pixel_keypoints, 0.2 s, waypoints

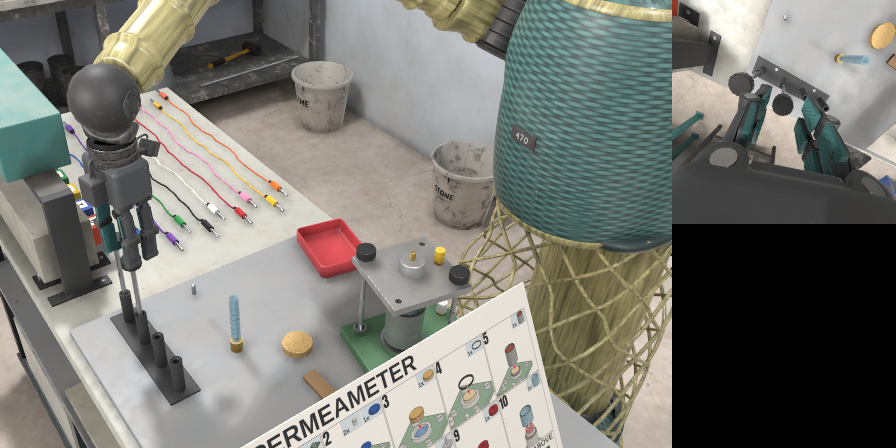R -300 29 993, -4 81 59, 75 42 -51, 42. Base. Camera 840, 4 -81 -59

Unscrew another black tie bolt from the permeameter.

R289380472290475480311508469 B500500500
